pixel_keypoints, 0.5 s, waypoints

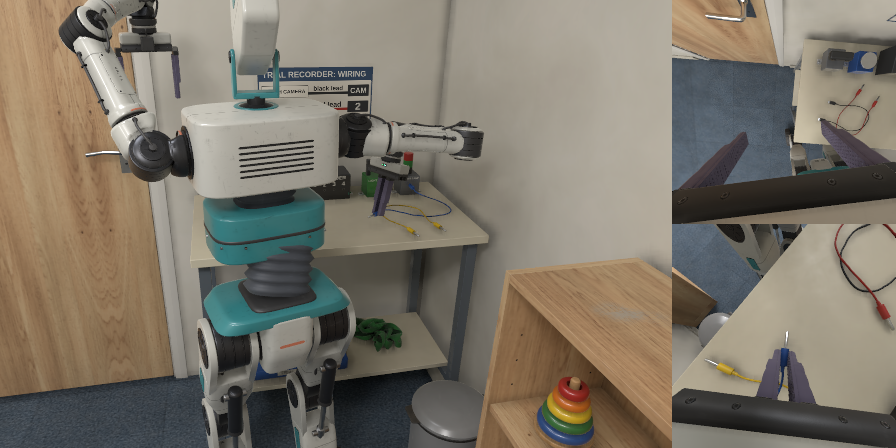R 138 -42 1698, -21 95 23, -68 -31 67, 12. L -518 -363 1477, -2 91 41, 90 -16 40, 128. Base. Camera 701, 2 -91 -41

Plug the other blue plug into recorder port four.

R544404502533457513533453511 L311240500 B500500500
